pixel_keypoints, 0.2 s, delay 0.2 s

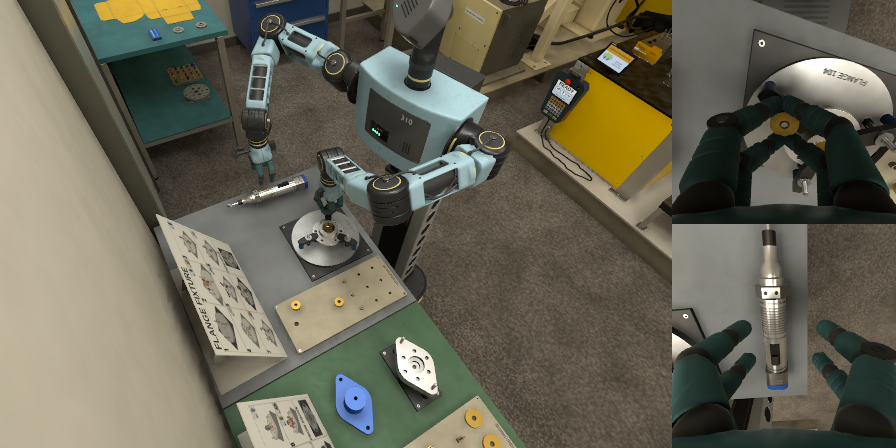R -247 -173 1323, -5 59 81, -43 -74 51, 59, tips 19 -38 131, 19 38 131, -19 37 131, -19 -38 131. L -25 -53 1296, -5 59 81, 71 59 -38, 0, tips 20 4 130, 19 -8 130, -19 -3 129, -19 4 129. Base. Camera 1079, 5 -59 -81

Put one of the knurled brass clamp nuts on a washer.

R422382500431436498422408502t500500499i500501500m500501500r500499500 L493438500493477500489472501t499491496i500515493m500510494r500488494 B500500500
